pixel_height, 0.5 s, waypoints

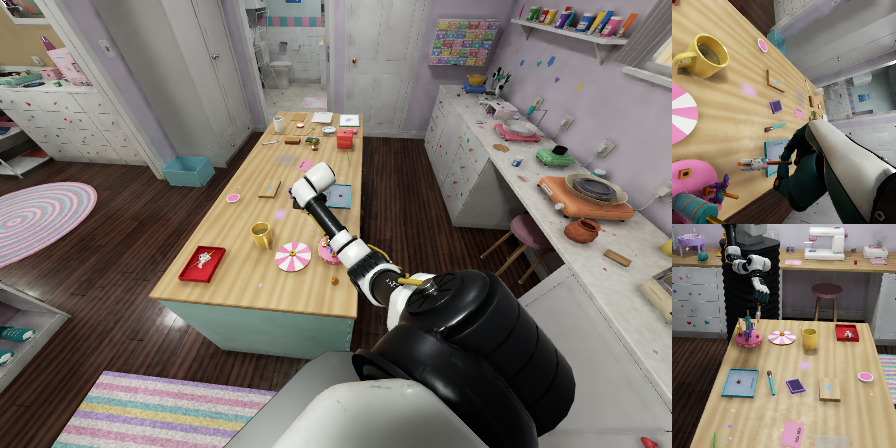R -58 561 659, 33 90 27, -66 2 75, 0, tips 18 36 106, 19 53 108, 7 44 67, -10 41 59, -21 41 54. Base. Head -44 47. Camera 803, 0 73 69, 100 0 0

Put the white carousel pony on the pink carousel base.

R323218185503493505500t500503498i500497498m500500500r500500500l500500500 B500500500
